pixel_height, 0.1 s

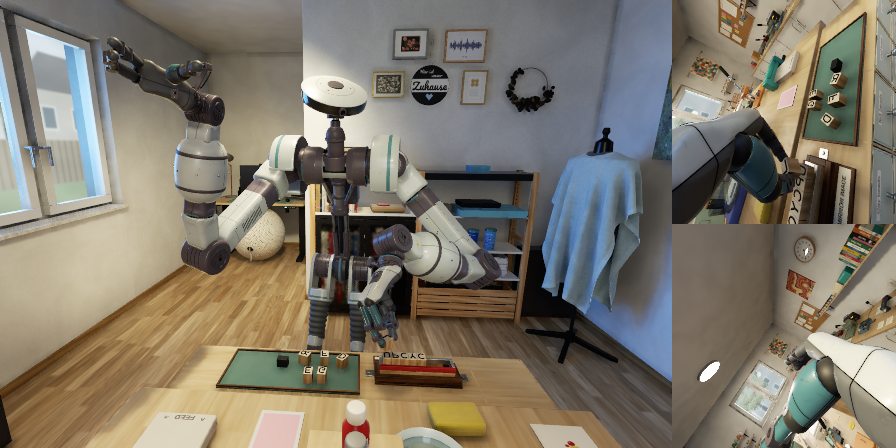R -352 -165 724, 47 -16 -87, -88 -12 -46, 119, tips 21 -14 152, 30 130 154, 6 130 155. L 128 457 754, 29 89 -36, 70 6 71, 10, tips 21 -37 152, 24 -79 155, 9 -55 79. Base. Camera 546, 0 22 97, 100 -1 0

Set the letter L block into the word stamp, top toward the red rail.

R156058710500500500500t500500500i500500500m500500500 L407337088501458498490t502485496i502516496m500500500 B500500500
